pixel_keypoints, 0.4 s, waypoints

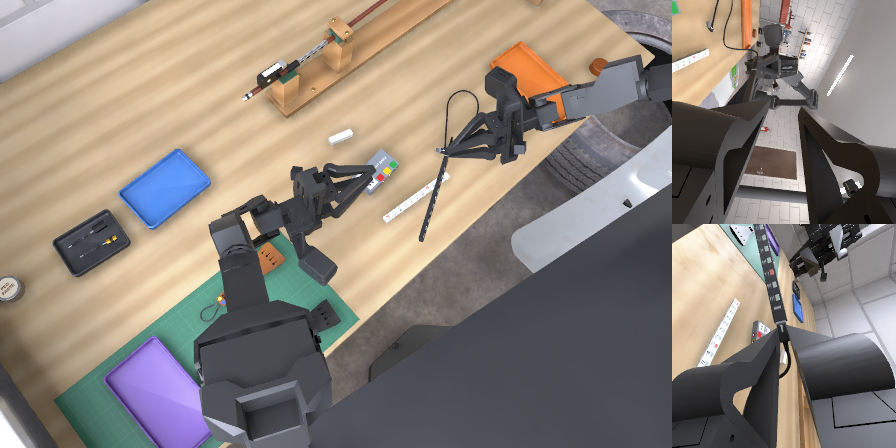R 190 -121 844, -93 36 6, -23 -47 -85, 8. L 44 -66 749, 89 -39 22, 9 -32 -94, 28. Camera 841, 9 -36 -93

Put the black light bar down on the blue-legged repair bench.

R694356476622405499619393511 L452479494531420496526441496
